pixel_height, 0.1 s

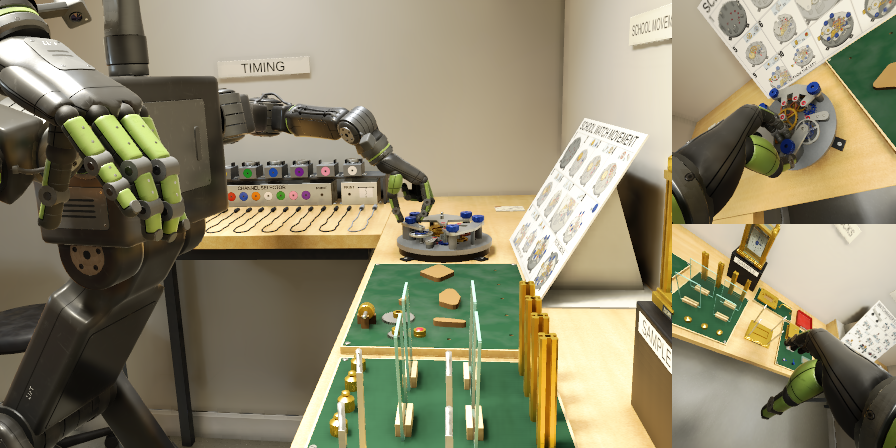R -179 89 472, 0 100 0, 93 0 -36, 96, tips 15 -12 123, 21 106 124, 4 106 125, -13 107 122, -28 104 102. L 144 279 1312, 0 100 0, -100 0 3, 25, tips 15 -27 125, 24 -66 125, 7 -67 125, -10 -40 66, -22 -40 59. Base. Camera 344, -1 21 98, 100 5 0

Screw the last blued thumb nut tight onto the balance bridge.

R108216255 L409215066500452500500t500500500i500500500m500501500r500500500l500500500 B500500500
